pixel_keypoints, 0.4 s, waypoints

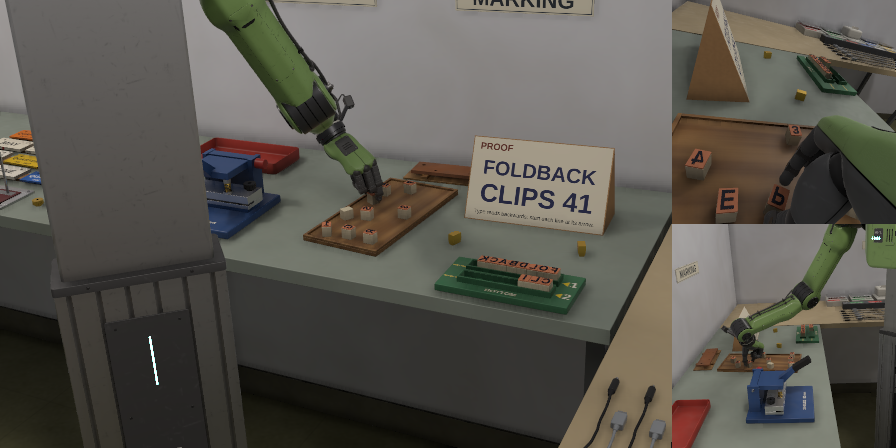R 76 -68 2058, 31 79 52, 51 32 -80, 17, tips 15 24 124, 15 69 126, 6 44 74, -10 41 66. Base. Camera 813, -6 -91 -41

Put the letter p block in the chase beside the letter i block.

R518380500531448499539454502t500505500i500494500m500500500r500500500 B500500500
